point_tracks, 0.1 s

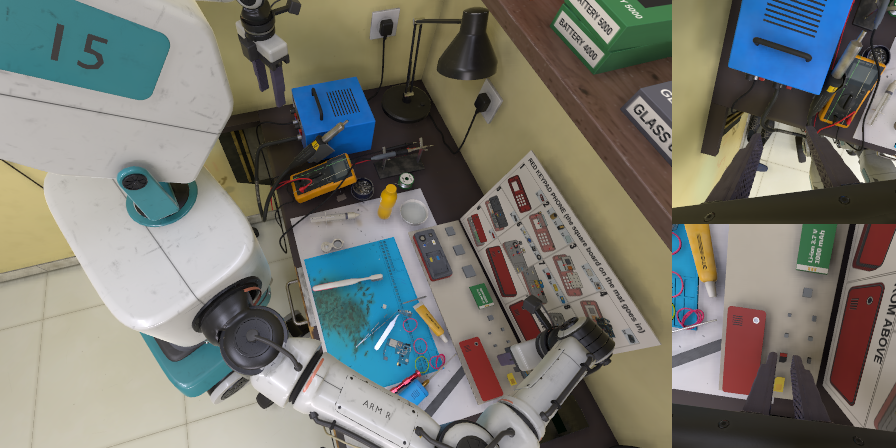R 399 309 808, -5 45 89, 96 -22 16, 20. L -162 -332 888, -2 45 89, 66 68 -33, 60. Base. Camera 898, 2 -45 -89
0: (537.2, 350.1, 0.701)
1: (500.4, 359.3, 0.805)
2: (515.7, 354.4, 0.811)
10: (263.1, 50.1, 0.780)
11: (280.6, 101.1, 0.874)
12: (261.8, 83.5, 0.901)
base: (0.000, 0.000, 0.000)

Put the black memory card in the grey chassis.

0: (537.1, 349.7, 0.701)
1: (500.4, 359.0, 0.805)
2: (515.7, 354.2, 0.811)
